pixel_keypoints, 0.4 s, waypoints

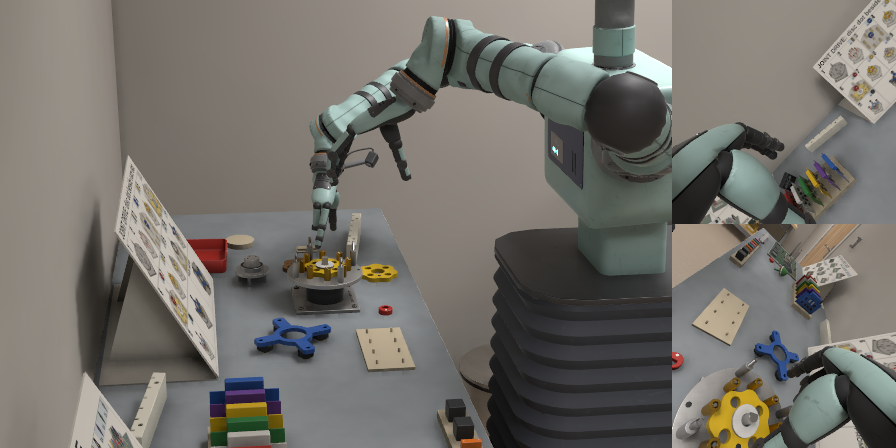R -19 20 2083, 0 94 34, -27 33 -91, 61, tips 13 -10 103, 13 89 104, 6 36 62. L 46 -67 1531, -1 94 34, 99 -3 11, 81, tips 13 10 103, 18 -89 104, 3 -90 105. Base. Camera 859, 0 -94 -34

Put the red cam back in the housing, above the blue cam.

R491421499496503497486523501t499508502i500491502m500500500 L534297500 B500500500
